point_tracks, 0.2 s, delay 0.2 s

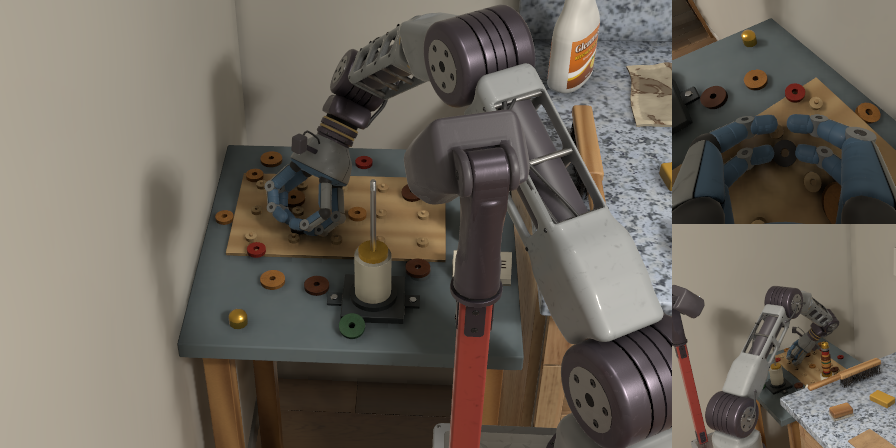R -69 6 1725, -43 90 5, -77 -40 50, 8, tips 18 -13 130, 18 11 130, -18 20 131, -18 -19 130. Camera 1118, -2 -77 -64
0: (323.8, 156.8, 1.719)
1: (297.1, 230.8, 1.718)
2: (283.2, 223.5, 1.732)
3: (0.018, -0.013, 0.130)
4: (0.018, 0.011, 0.130)
5: (-0.018, 0.020, 0.131)
6: (-0.018, -0.019, 0.130)

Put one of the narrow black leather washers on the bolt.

0: (323.8, 143.3, 1.701)
1: (294.9, 217.2, 1.702)
2: (283.9, 211.3, 1.713)
3: (0.019, -0.011, 0.128)
4: (0.018, 0.007, 0.126)
5: (-0.018, 0.012, 0.127)
6: (-0.018, -0.011, 0.128)
